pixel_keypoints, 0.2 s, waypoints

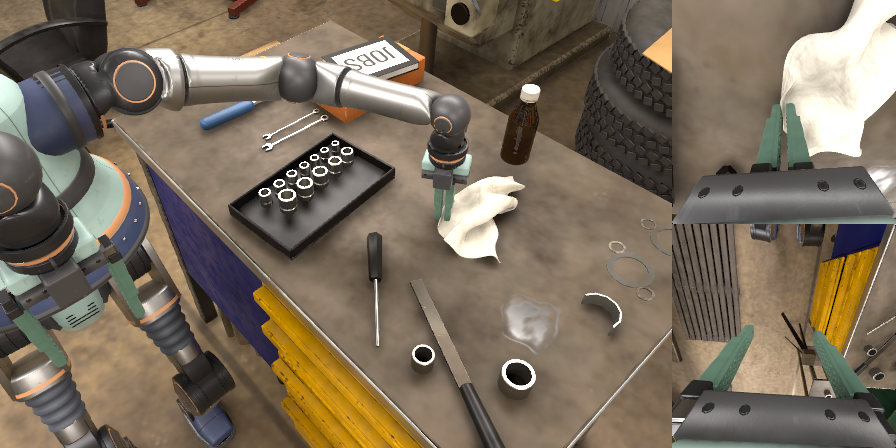R -260 115 609, 4 68 73, 76 -50 42, 80. L 206 -21 1081, 9 69 71, 94 18 -28, 6. Camera 1651, -4 -68 -73

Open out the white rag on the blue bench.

R217552500219697500304618500 L612416503615489503599485504
